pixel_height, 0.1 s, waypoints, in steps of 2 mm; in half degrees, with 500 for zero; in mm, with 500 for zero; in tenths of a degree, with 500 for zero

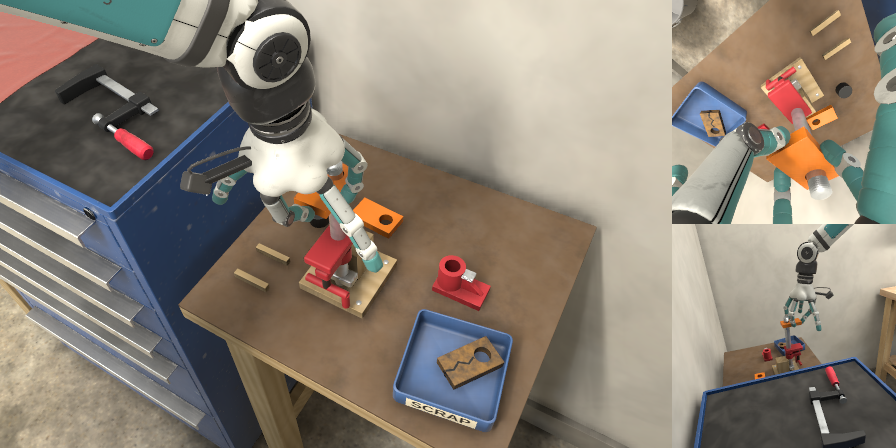R -56 488 440, 8 99 15, 50 -17 85, 47, tips 0 -5 145, 102 -33 137, 27 35 148, -28 36 148, -102 -33 137. Base. Camera 1504, -4 76 65, 100 5 0

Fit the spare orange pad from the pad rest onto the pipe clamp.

R310226491500500500486t500507496i500500500m491493497r508494499l500500500 B500499500
